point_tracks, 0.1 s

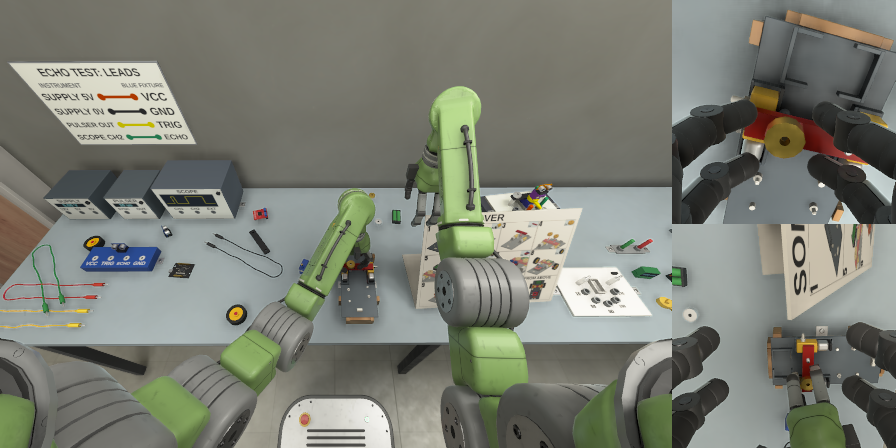R 209 -41 664, 0 62 79, 1 79 -62, 74, tips 18 -45 146, 18 45 147, -18 45 147, -18 -45 147. L 45 118 800, 0 62 79, 97 -18 14, 33, tips 19 24 147, 18 -25 147, -18 -24 146, -18 24 146. Base. Head 0 52. Camera 1586, 0 -62 -79
0: (431.0, 169.8, 0.569)
1: (413.9, 193.4, 0.693)
2: (421.5, 221.3, 0.634)
3: (0.018, -0.045, 0.146)
4: (0.018, 0.045, 0.147)
5: (-0.018, 0.045, 0.147)
6: (-0.018, -0.045, 0.147)
10: (351.9, 239.3, 0.706)
11: (358.2, 260.0, 0.804)
12: (341.4, 263.5, 0.796)
13: (0.019, 0.024, 0.147)
14: (0.018, -0.025, 0.147)
15: (-0.018, -0.024, 0.146)
16: (-0.018, 0.024, 0.146)
base: (0.000, 0.000, 0.000)
head: (0.000, 0.902)

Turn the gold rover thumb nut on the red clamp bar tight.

0: (430.8, 169.7, 0.570)
1: (413.8, 193.4, 0.693)
2: (421.4, 221.3, 0.635)
10: (351.8, 239.0, 0.705)
11: (358.1, 259.6, 0.803)
12: (341.4, 263.5, 0.795)
13: (0.019, 0.024, 0.146)
14: (0.018, -0.025, 0.146)
